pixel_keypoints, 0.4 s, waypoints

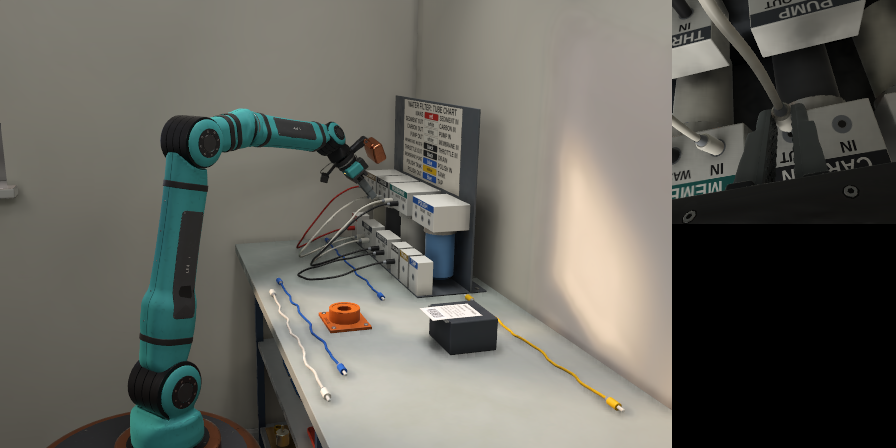R 110 -94 2189, 60 73 33, -25 -22 94, 13. Camera 623, 0 -97 -24

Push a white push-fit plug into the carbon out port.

R513409501536453504535451498
